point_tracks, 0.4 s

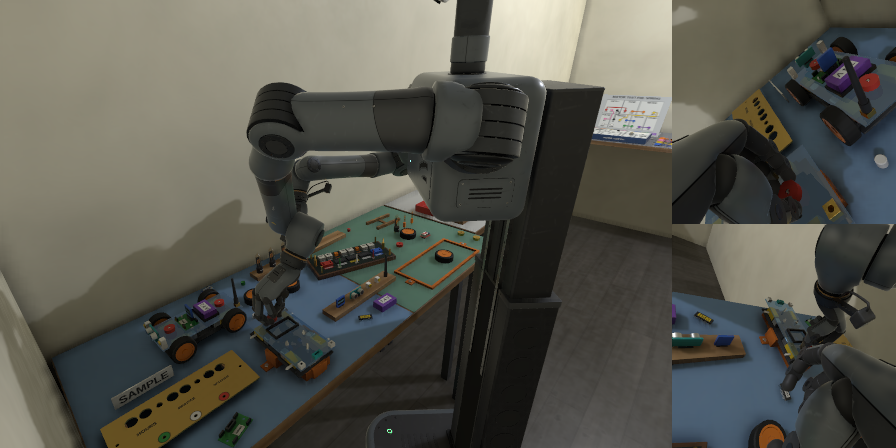R -99 73 1060, 4 91 42, -10 42 -90, 31, tips 17 14 109, 27 79 110, 6 44 75, -13 40 67. L -152 219 879, 3 91 42, 75 -30 59, 13, tips 17 -32 123, 25 -64 125, 6 -59 123, -14 -42 56. Base. Camera 632, -4 -91 -42
0: (297.7, 210.0, 1.010)
1: (302.7, 244.1, 1.083)
2: (299.3, 252.6, 1.037)
3: (0.017, 0.014, 0.109)
4: (0.027, 0.079, 0.110)
5: (0.006, 0.044, 0.075)
6: (-0.013, 0.040, 0.067)
10: (266.3, 271.9, 0.828)
11: (277.5, 311.2, 0.889)
12: (265.8, 317.3, 0.869)
13: (0.017, -0.032, 0.123)
14: (0.025, -0.064, 0.125)
15: (0.006, -0.059, 0.123)
16: (-0.014, -0.042, 0.056)
base: (0.000, 0.000, 0.000)

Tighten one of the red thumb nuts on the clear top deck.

0: (297.4, 210.2, 1.010)
1: (302.4, 244.2, 1.084)
2: (299.1, 252.7, 1.037)
3: (0.017, 0.013, 0.109)
4: (0.027, 0.079, 0.111)
10: (265.6, 273.0, 0.828)
11: (274.9, 313.2, 0.885)
12: (268.0, 317.1, 0.873)
13: (0.021, -0.069, 0.103)
14: (0.024, -0.041, 0.115)
15: (0.006, -0.044, 0.115)
16: (-0.013, -0.042, 0.056)
